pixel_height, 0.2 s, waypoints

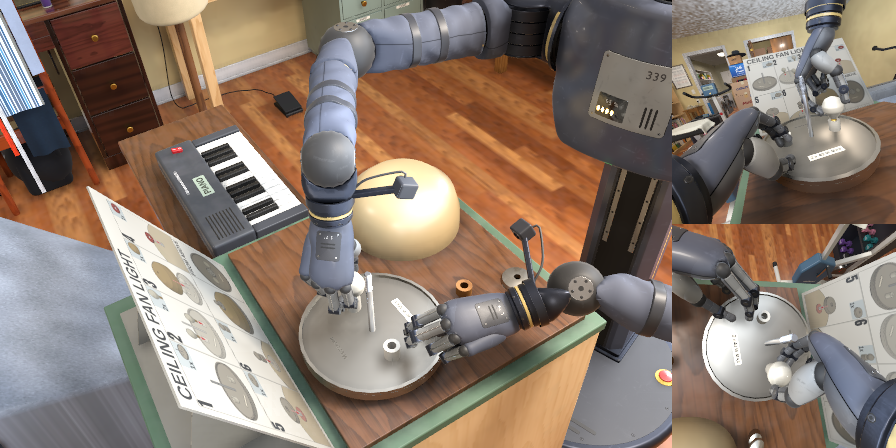R -42 682 608, 10 91 40, -22 41 -89, 36, tips 15 20 125, 24 71 126, 6 71 126, -10 41 66, -21 39 60. L 57 718 535, -65 74 18, 72 52 46, 19, tips 15 -30 124, 24 -64 125, 6 -64 125, -10 -40 66, -22 -39 59. Camera 778, -6 67 74, 100 9 0

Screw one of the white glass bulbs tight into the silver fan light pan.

R348283095500593500483t501512497i499492498m500495498r500500495l500500496 L420338049500499497520t492520501i500500500m500500500r500500500l500500500
